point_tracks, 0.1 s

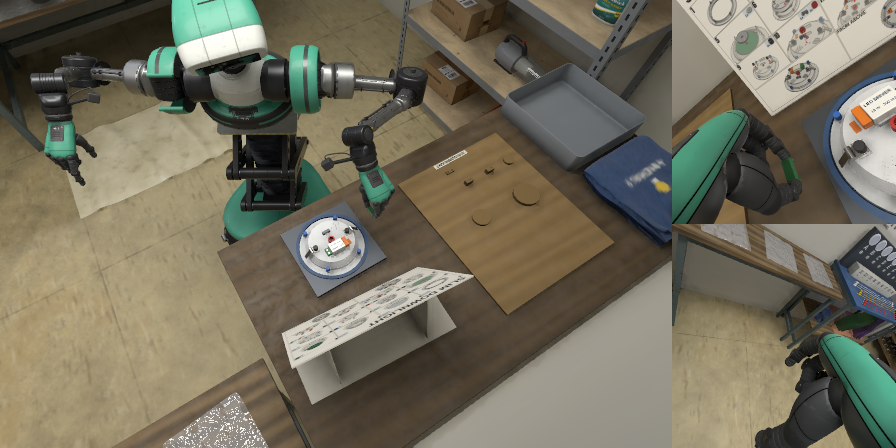R -679 -154 1101, 3 50 87, -2 87 -50, 55, tips 15 -1 125, 15 94 125, 6 43 74, -10 40 66, -22 39 60. L 100 -41 1135, 2 50 87, -52 -73 44, 13, tips 15 -27 124, 15 -65 126, 7 -45 65, -10 -42 57, -22 -41 52. Base. Camera 1870, -3 -50 -87
0: (58.9, 136.4, 0.997)
1: (90.6, 155.8, 1.120)
2: (81.7, 177.6, 1.083)
3: (0.015, -0.001, 0.125)
4: (0.015, 0.094, 0.125)
5: (0.006, 0.043, 0.074)
6: (-0.010, 0.040, 0.066)
7: (-0.022, 0.039, 0.060)
10: (373.0, 183.5, 1.031)
11: (367.2, 204.3, 1.142)
12: (373.8, 212.8, 1.127)
13: (0.015, -0.027, 0.124)
14: (0.015, -0.065, 0.126)
15: (0.007, -0.045, 0.065)
16: (-0.010, -0.042, 0.057)
17: (-0.022, -0.041, 0.052)
base: (0.000, 0.000, 0.000)

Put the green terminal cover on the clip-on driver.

0: (58.9, 136.4, 0.998)
1: (90.6, 155.9, 1.120)
2: (81.8, 177.6, 1.083)
4: (0.015, 0.094, 0.126)
5: (0.006, 0.043, 0.075)
6: (-0.010, 0.040, 0.067)
7: (-0.021, 0.039, 0.060)
10: (357.6, 194.4, 1.012)
11: (354.1, 216.4, 1.120)
12: (358.1, 221.7, 1.111)
13: (0.015, -0.034, 0.122)
14: (0.016, -0.059, 0.123)
15: (0.007, -0.044, 0.065)
17: (-0.021, -0.041, 0.052)
